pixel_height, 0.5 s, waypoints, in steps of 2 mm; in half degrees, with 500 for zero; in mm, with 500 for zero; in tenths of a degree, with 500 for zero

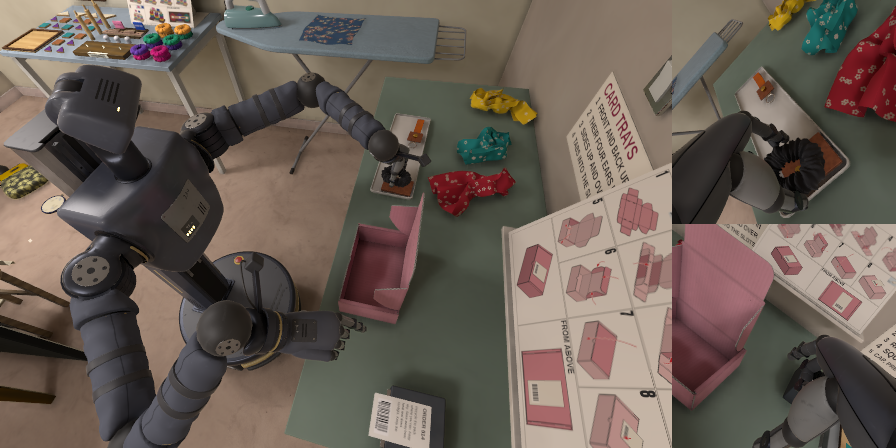R -42 600 165, 17 97 16, 98 -17 -4, 71, tips 16 -12 123, 15 106 124, 6 43 74, -10 40 66, -21 39 60. L 147 719 664, 0 100 0, -46 0 -89, 67, tips 15 -8 127, 23 -90 128, 6 -91 126, -10 -43 56, -22 -41 51. Base. Camera 1605, -5 83 56, 100 6 0

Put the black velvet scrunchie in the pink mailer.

R331328503500500500499t500500500i500500500m500500500r500500500l500500500 L385181455500542500485t500493500i500500499m500501500r500500500l500500500 B500500500
